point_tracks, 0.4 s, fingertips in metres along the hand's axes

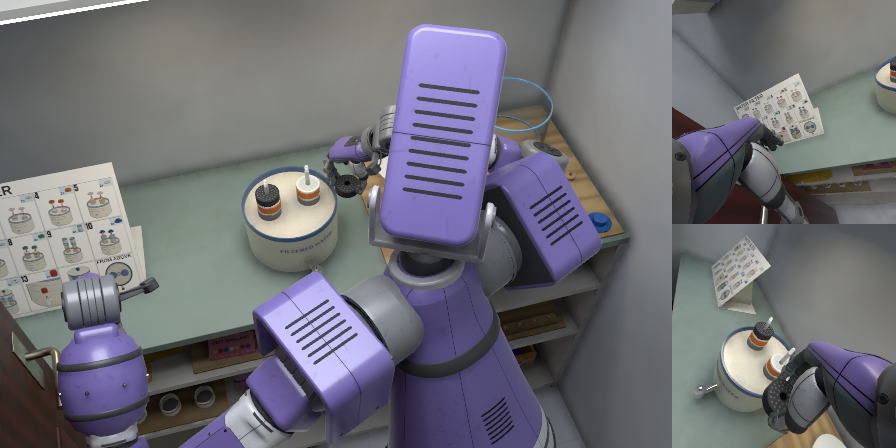R 23 -85 1464, 3 63 78, -84 -41 36, 43, tips 15 18 124, 24 75 126, 6 76 125, -10 42 56. L -380 158 1164, 3 63 78, 61 61 -51, 96, tips 15 12 123, 21 -106 124, 4 -106 125, -13 -107 122. Base. Camera 1307, -3 -63 -78
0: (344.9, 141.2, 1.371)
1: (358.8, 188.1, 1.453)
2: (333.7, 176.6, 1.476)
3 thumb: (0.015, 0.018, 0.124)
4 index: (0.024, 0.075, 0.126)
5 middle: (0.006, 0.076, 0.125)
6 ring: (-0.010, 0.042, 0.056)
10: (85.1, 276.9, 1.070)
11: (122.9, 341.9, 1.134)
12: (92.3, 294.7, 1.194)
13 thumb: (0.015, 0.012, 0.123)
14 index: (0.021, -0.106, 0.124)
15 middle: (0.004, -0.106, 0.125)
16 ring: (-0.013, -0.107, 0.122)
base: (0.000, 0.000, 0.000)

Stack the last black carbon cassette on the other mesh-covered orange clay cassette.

0: (306.9, 111.0, 1.357)
1: (320.4, 158.5, 1.442)
2: (301.3, 150.1, 1.459)
3 thumb: (0.016, 0.035, 0.121)
4 index: (0.023, 0.067, 0.124)
5 middle: (0.006, 0.067, 0.123)
6 ring: (-0.010, 0.043, 0.056)
10: (84.9, 277.1, 1.071)
11: (122.8, 342.1, 1.134)
12: (92.2, 294.8, 1.194)
